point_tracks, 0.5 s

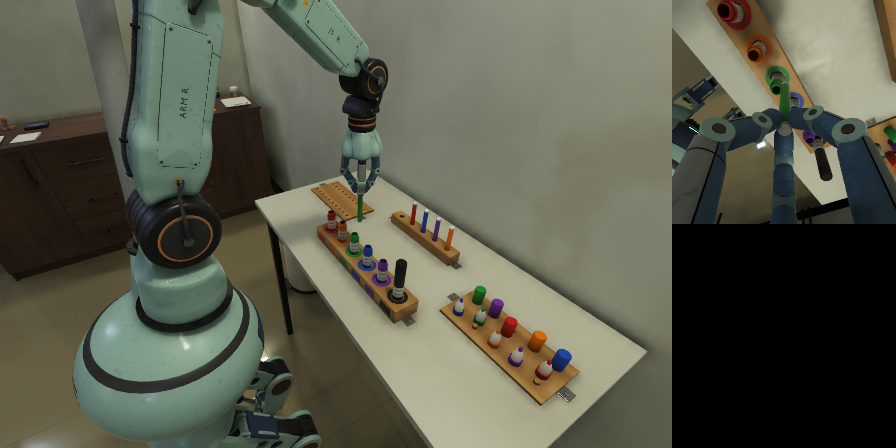R 59 -86 783, 2 81 58, 86 28 -42, 7, tips 0 -10 146, 10 6 146, -11 6 146. Base. Camera 609, -2 -82 -58
0: (360.5, 140.1, 0.713)
1: (354.3, 186.2, 0.789)
2: (364.1, 188.9, 0.777)
3: (0.000, -0.010, 0.146)
4: (0.010, 0.006, 0.146)
5: (-0.011, 0.006, 0.146)
base: (0.000, 0.000, 0.000)

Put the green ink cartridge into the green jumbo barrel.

0: (353.9, 147.1, 0.705)
1: (349.2, 193.6, 0.778)
2: (356.6, 195.7, 0.770)
3: (0.000, 0.001, 0.140)
4: (-0.005, -0.003, 0.137)
5: (0.005, -0.002, 0.136)
